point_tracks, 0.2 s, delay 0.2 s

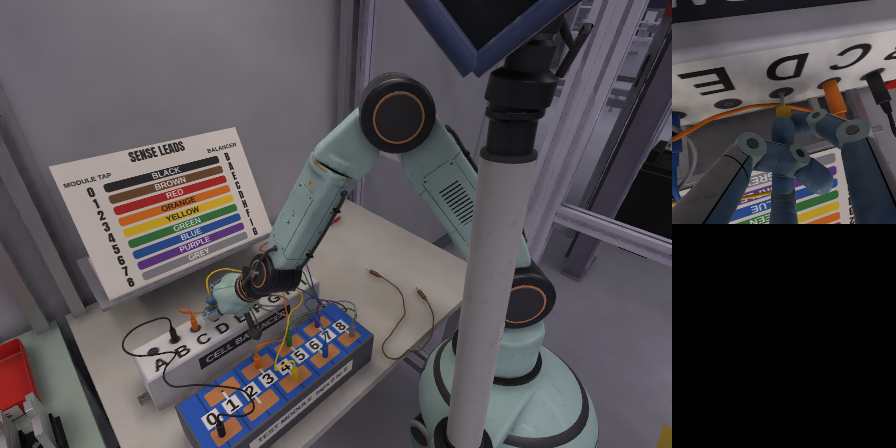R -277 188 823, -66 39 64, -75 -31 -59, 16, tips 0 28 100, 8 10 144, 5 -4 132. Base. Camera 742, 3 -84 -54
0: (239.0, 291.5, 0.747)
1: (220.4, 307.3, 0.834)
2: (205.6, 304.6, 0.813)
3: (0.000, 0.028, 0.100)
4: (0.008, 0.010, 0.144)
5: (0.005, -0.004, 0.132)
base: (0.000, 0.000, 0.000)

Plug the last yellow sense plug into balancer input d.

0: (239.2, 292.7, 0.749)
1: (220.0, 308.2, 0.835)
2: (206.5, 305.8, 0.816)
4: (0.004, 0.002, 0.142)
5: (0.010, -0.003, 0.130)
